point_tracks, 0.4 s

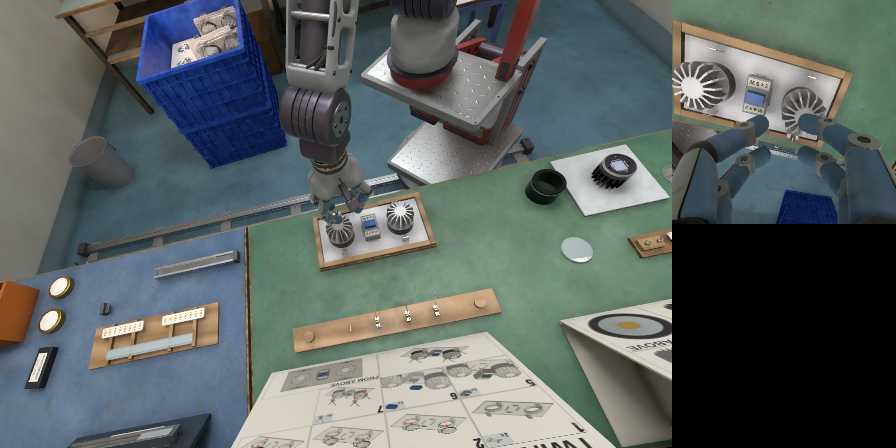R 16 -36 646, 17 46 87, -89 46 -7, 28, tips 18 -22 146, 18 22 146, -18 21 146, -18 -22 147. Base. Camera 655, -17 -46 -87
0: (332.4, 170.7, 0.541)
1: (352.8, 200.5, 0.648)
2: (332.5, 210.9, 0.645)
3: (0.018, -0.022, 0.146)
4: (0.018, 0.022, 0.146)
5: (-0.018, 0.021, 0.146)
6: (-0.018, -0.022, 0.147)
base: (0.000, 0.000, 0.000)

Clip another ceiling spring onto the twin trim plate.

0: (361.9, 213.9, 0.492)
1: (373.2, 234.1, 0.605)
2: (362.4, 255.1, 0.588)
